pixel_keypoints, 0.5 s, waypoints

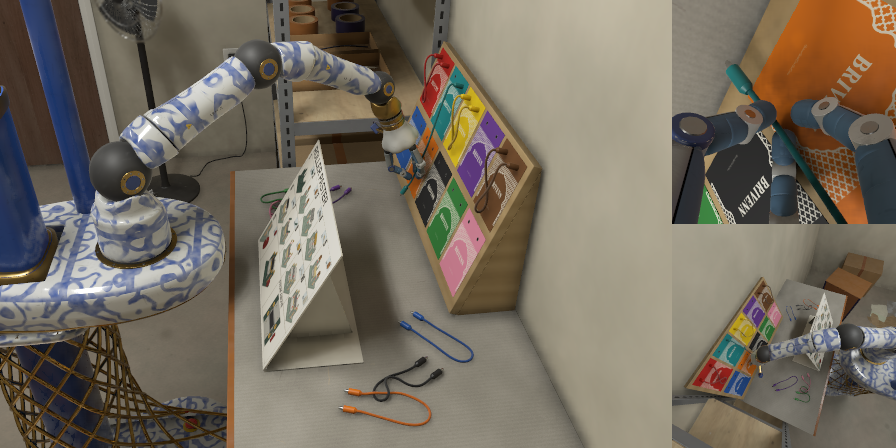R 195 -129 1688, 39 73 57, 91 -39 -13, 13, tips 0 -15 147, 13 7 147, -13 7 147. Base. Camera 963, -1 -82 -57

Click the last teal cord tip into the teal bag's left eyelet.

R555383512564445511578435511t500500500i500500500m500500500
